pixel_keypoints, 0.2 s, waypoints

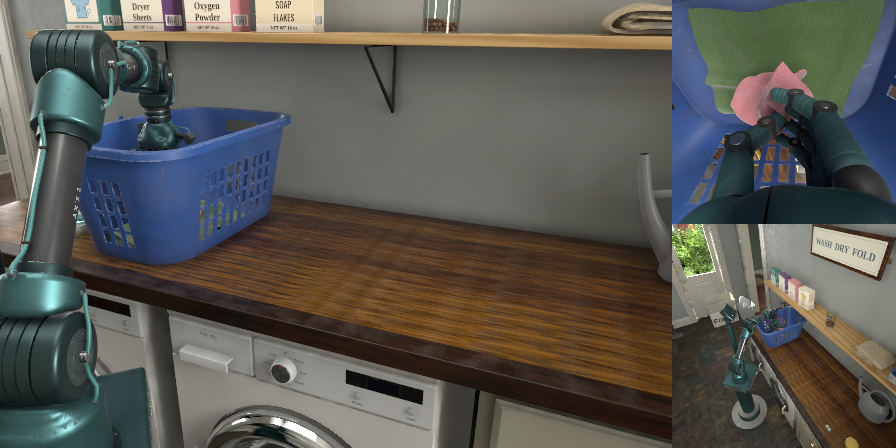R -418 -115 1319, 0 89 45, -50 39 -78, 0, tips 0 -8 144, 35 -7 142, 12 9 148, -12 7 147, -35 -5 143. Camera 1418, 0 -94 -35

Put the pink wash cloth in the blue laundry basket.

R321380497330449493324452492t500523487i500499500m500485494r500486494l500499499
